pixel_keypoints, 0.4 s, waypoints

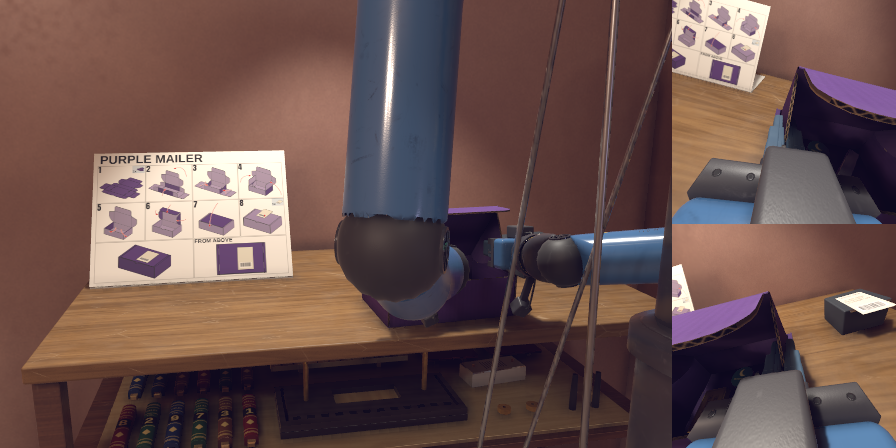R 290 45 1077, -20 -4 98, 98 -1 20, 7. L 88 57 1029, -27 -4 96, 96 -9 27, 6. Base. Camera 380, 0 -98 -21

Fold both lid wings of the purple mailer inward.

R691543492645536491669535495 L575557500553545499543546501 B500500500
